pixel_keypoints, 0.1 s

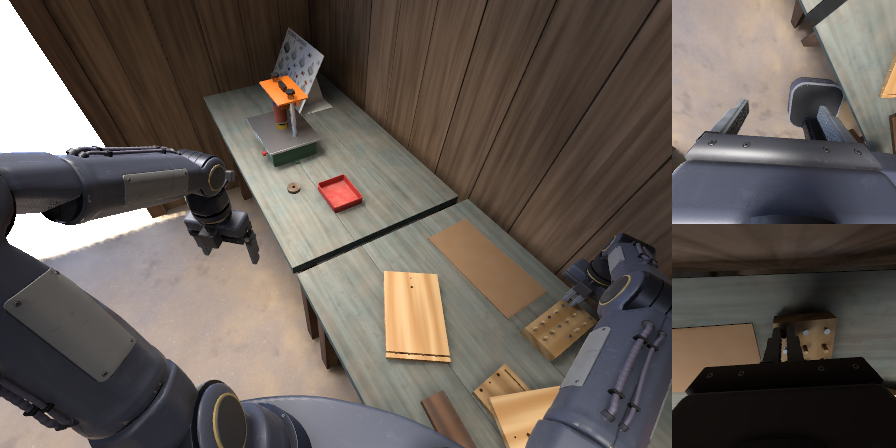R 645 209 870, 0 65 76, 52 65 -56, 6. L -227 63 684, 0 65 76, 98 16 -13, 100. Base. Head 12 49. Camera 840, 0 -65 -76

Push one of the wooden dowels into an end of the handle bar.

R762573488732605487738612492 L385490505427551507374540502 B500500500
